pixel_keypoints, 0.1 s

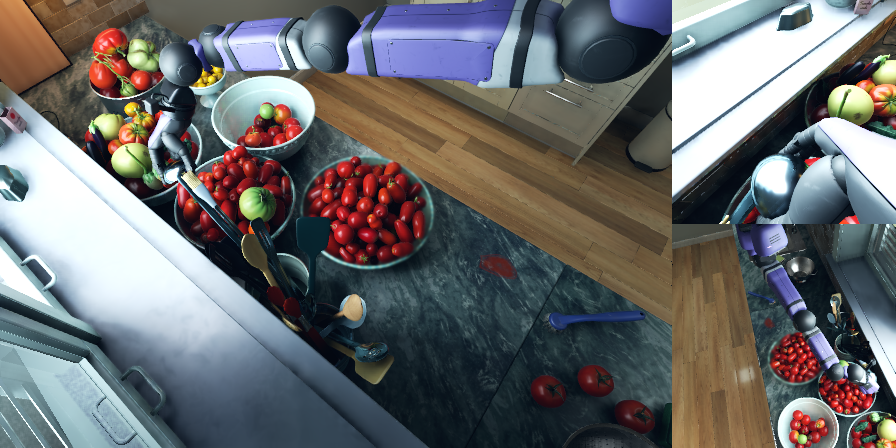R -345 -106 829, 25 89 37, -87 4 48, 57, tips 15 11 122, 24 85 123, 6 83 122, -8 29 64, -17 31 57. Base. Camera 929, -1 -50 -86

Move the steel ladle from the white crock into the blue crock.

R320346500353425504334430496t500507499i499494500m499494499r499500499l501500501 B500500500
